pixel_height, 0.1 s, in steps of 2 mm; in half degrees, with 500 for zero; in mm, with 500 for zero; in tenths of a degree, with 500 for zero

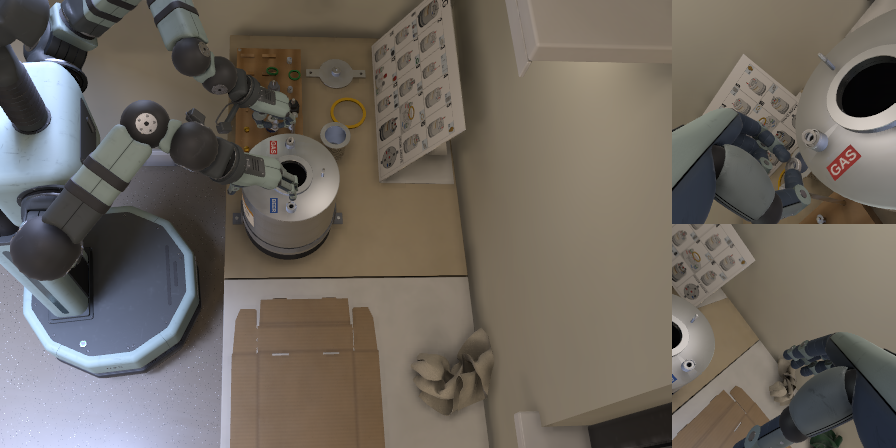R -34 1036 515, 0 100 0, 99 0 14, 81, tips 13 -10 103, 18 89 104, 3 90 105, -11 90 102. L -16 1238 761, 7 100 2, -100 7 -7, 4, tips 15 -26 90, 15 -49 92, 5 -36 57, -8 -34 50. Base. Camera 2264, 8 91 40, 100 -9 0

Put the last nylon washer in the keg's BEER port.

R260187614 L280147514500503500496t500497499i501503498m500499499r500499500 B500500500
